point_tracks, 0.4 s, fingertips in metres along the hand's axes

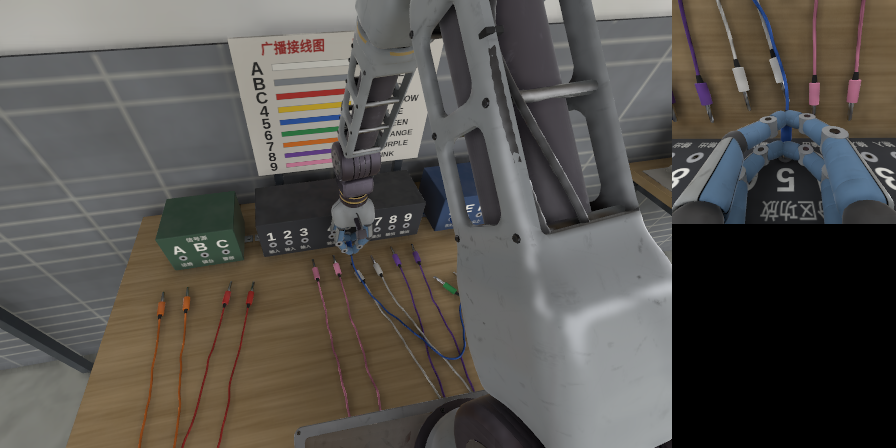R 38 47 757, 1 68 74, -98 15 -13, 0, tips 18 -2 146, 18 7 147, -18 3 140, -18 -6 142. Base. Head -10 47. Camera 637, 0 -69 -73
0: (352.0, 207.6, 0.668)
1: (354.2, 241.5, 0.758)
2: (346.3, 242.8, 0.755)
3 thumb: (0.018, -0.002, 0.146)
4 index: (0.018, 0.007, 0.147)
5 middle: (-0.018, 0.003, 0.140)
6 ring: (-0.018, -0.006, 0.142)
base: (0.000, 0.000, 0.000)
head: (-0.171, 0.816)

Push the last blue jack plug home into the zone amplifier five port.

0: (350.3, 205.1, 0.678)
1: (352.5, 238.5, 0.769)
2: (344.7, 239.8, 0.766)
3 thumb: (0.018, 0.006, 0.142)
4 index: (0.018, -0.008, 0.139)
5 middle: (-0.018, 0.005, 0.142)
6 ring: (-0.018, -0.005, 0.141)
